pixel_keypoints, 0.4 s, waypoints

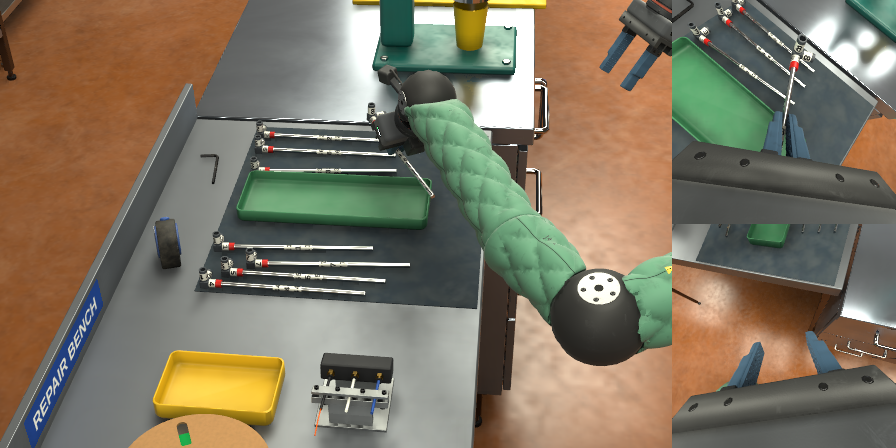R 488 -260 1869, -51 79 35, -32 -55 77, 60. L 103 -134 1858, -18 28 94, 93 -26 25, 7. Camera 1990, -5 -80 -60

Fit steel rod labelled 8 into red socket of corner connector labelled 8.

R822187500792291501768260501 L566327521543370516534376515
